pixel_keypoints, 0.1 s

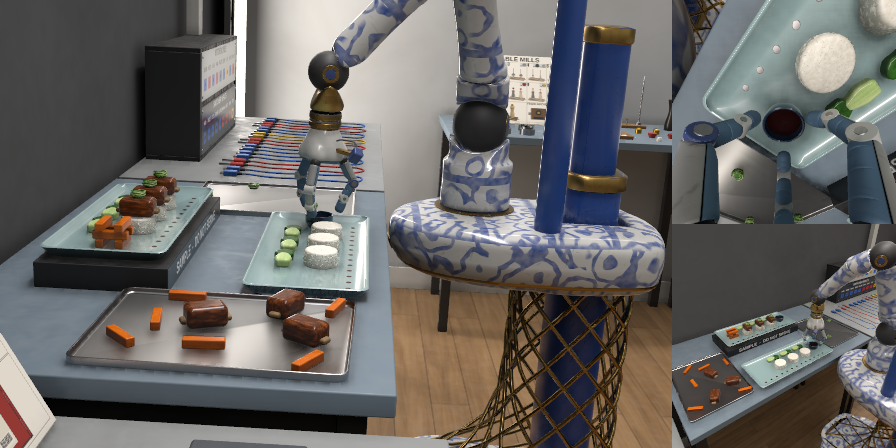R -31 -35 1694, -7 95 29, -98 -1 -21, 59, tips 0 -38 146, 33 19 146, -33 19 146. Base. Camera 450, 5 -97 -26

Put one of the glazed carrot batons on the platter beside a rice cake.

R487369498504462498462461498i500500500m500500500 B500500500
